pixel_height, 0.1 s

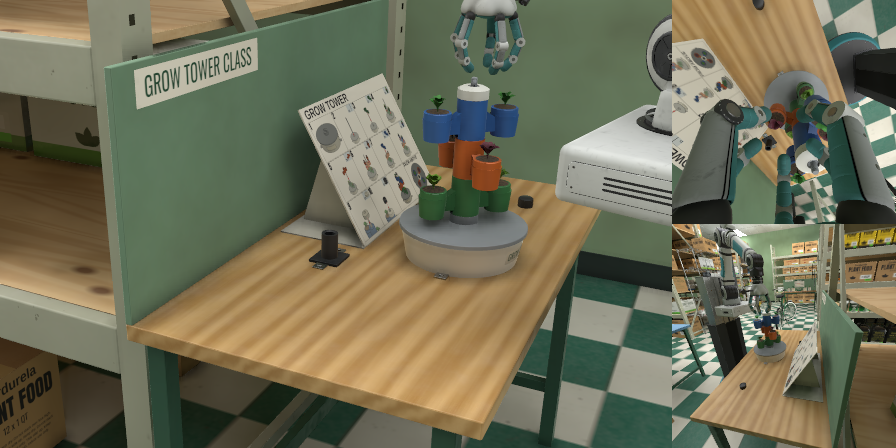R 288 291 1582, 0 100 -1, -33 -1 -95, 59, tips 0 -38 147, 35 -12 146, 22 30 147, -22 30 146, -36 -11 146. Base. Camera 655, 1 37 93, 100 -2 0

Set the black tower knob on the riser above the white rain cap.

R490079323501495500501t500500500i500499500m501501500r500501500l500500500 B500500500
